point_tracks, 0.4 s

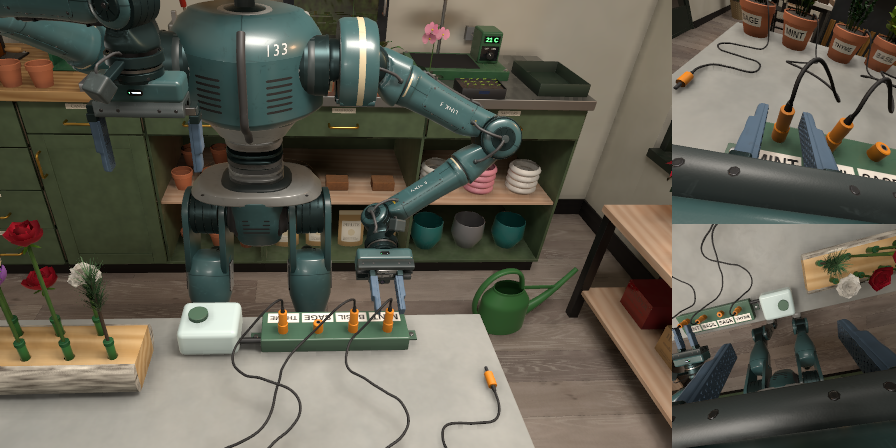R -252 -87 703, -4 83 56, -100 0 -7, 110. L 101 156 958, 5 78 -62, -100 0 -9, 34. Base. Camera 1562, 4 -83 -56
0: (137.2, 74.5, 0.636)
1: (200.4, 160.8, 0.708)
2: (104.2, 160.0, 0.698)
10: (381.6, 253.5, 1.033)
11: (374.4, 305.7, 0.956)
12: (402.8, 305.3, 0.960)
base: (0.000, 0.000, 0.000)

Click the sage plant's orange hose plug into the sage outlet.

0: (137.1, 74.5, 0.636)
1: (200.3, 160.8, 0.708)
2: (104.2, 160.0, 0.698)
10: (406.6, 232.7, 0.996)
11: (398.1, 292.7, 0.948)
12: (426.6, 292.2, 0.952)
